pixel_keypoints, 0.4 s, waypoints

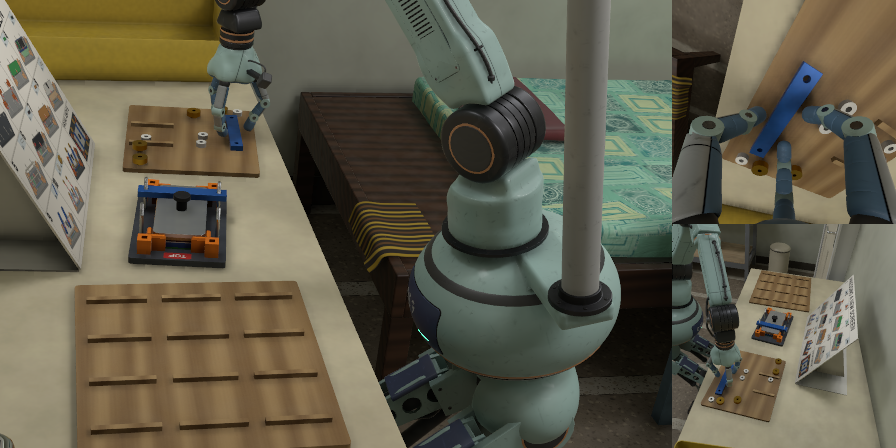R -189 -182 2001, -11 87 48, -98 -2 -19, 46, tips 0 -31 146, 27 16 146, -26 15 146. Base. Camera 837, 11 -88 -47

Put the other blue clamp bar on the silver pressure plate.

R399263502411356502378354503t500503500i498499500m502498500
